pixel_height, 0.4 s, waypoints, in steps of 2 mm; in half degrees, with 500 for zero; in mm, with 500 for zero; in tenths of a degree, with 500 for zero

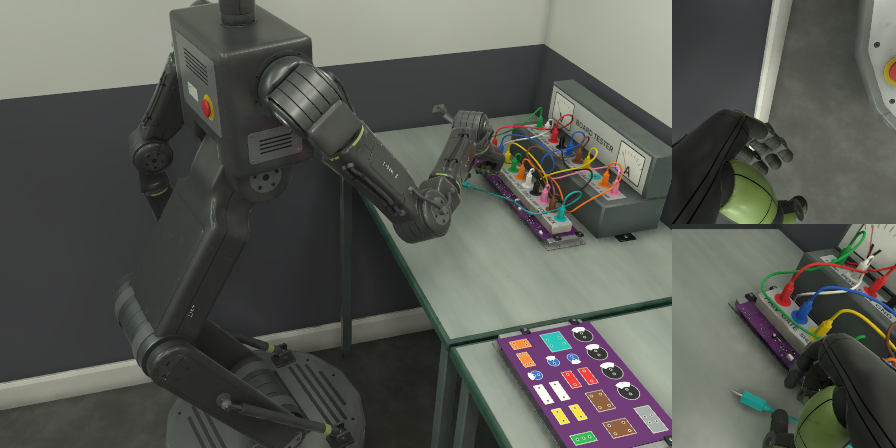R 321 835 1452, -14 98 16, 75 0 66, 12, tips 18 28 107, 17 66 108, 6 44 74, -10 41 66, -21 39 59. L -485 1230 1415, -44 65 -62, -6 -71 -71, 36, tips 15 -21 124, 21 -72 126, 4 -73 125, -12 -73 122, -27 -75 109. Base. Camera 1668, 0 55 83, 100 1 0

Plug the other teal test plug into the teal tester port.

R465181406500500500499t499499500i500500500m500500500r500500500l501500500 L158313219500500500501t500500500i500500500m500499500r500500500l500499500 B500500500
